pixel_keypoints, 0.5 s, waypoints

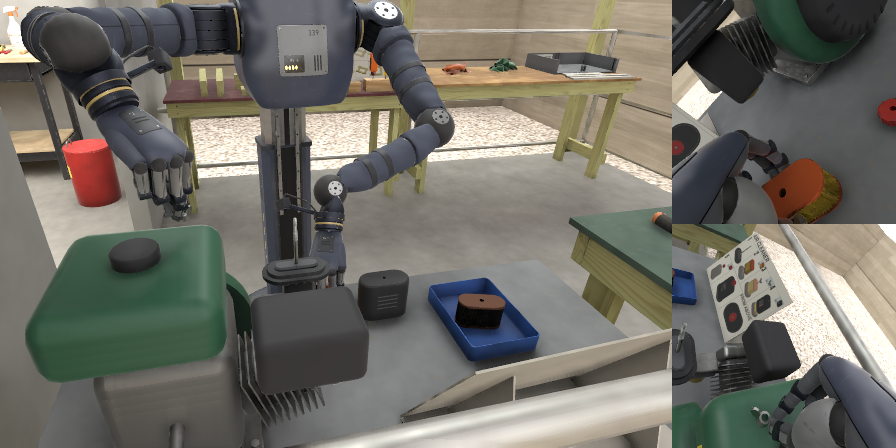R -215 -19 580, -2 87 48, 86 26 -45, 0, tips 15 38 124, 16 52 125, 7 45 64, -10 43 57, -21 42 52. L -36 150 938, -1 88 48, 7 -48 87, 39, tips 15 -20 125, 24 -74 125, 6 -73 125, -10 -40 66, -21 -39 59. Base. Camera 633, 2 -88 -48

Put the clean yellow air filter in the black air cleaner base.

Rt501507498i501493498m500500500r500500500l500500500 L482515489483580482481597498t504461486i498522494m499522492r500500494l501499496 B500500500
